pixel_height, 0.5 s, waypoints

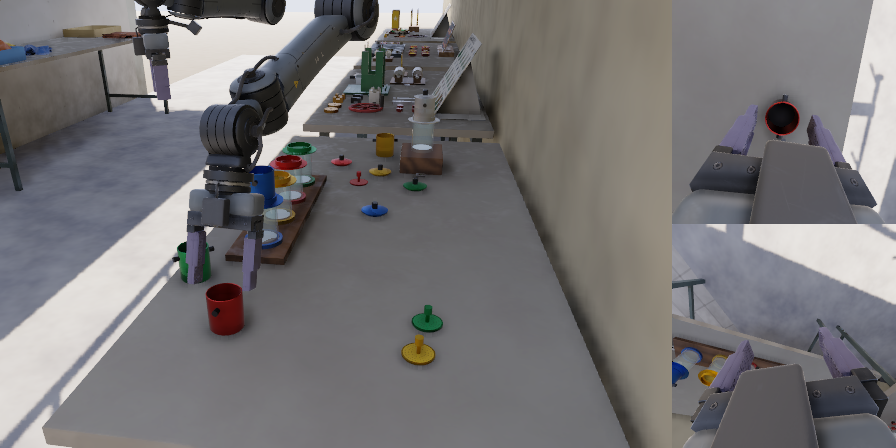R -393 228 1248, 0 100 0, -36 0 93, 94. L -162 388 679, -8 94 -33, -97 0 23, 72. Base. Camera 469, 0 41 91, 100 0 0

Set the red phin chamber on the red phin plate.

R160089241 L224300044 B500500500
